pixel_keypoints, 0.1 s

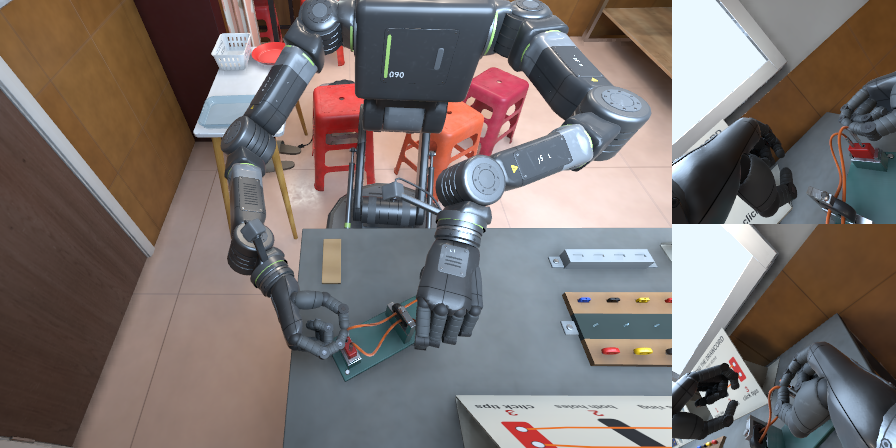R 22 160 510, 97 21 -7, -22 81 -54, 0, tips 18 39 107, 19 52 108, 7 44 67, -10 42 59, -21 40 54. L 118 156 480, -11 90 42, 31 -37 87, 6, tips 17 -32 107, 18 -62 108, 6 -43 74, -10 -40 66, -21 -39 60. Base. Camera 593, -2 -60 -80

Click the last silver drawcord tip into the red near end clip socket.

R435634502t501504497i500495497m500500500r500500500l500500500 L604557500585656504583679496t500500500i500500500m500500500r500499499l500500500 B500500500
